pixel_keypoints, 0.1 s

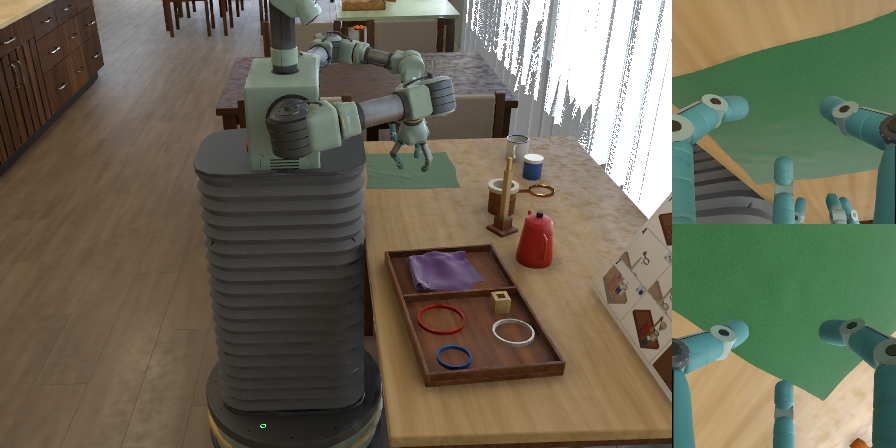R 235 -187 2072, 10 74 67, 97 -21 9, 64, tips 0 -40 147, 35 20 147, -35 20 147. L 226 -276 2241, -5 97 25, 97 -1 23, 64, tips 0 40 146, 35 -20 146, -34 -20 146. Base. Camera 883, -2 -88 -47

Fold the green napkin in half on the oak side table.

R575372505562425506590415506t500500500i500500500m500500500 L570332505581386505553385505t500499500i500500500m500500500 B500500500
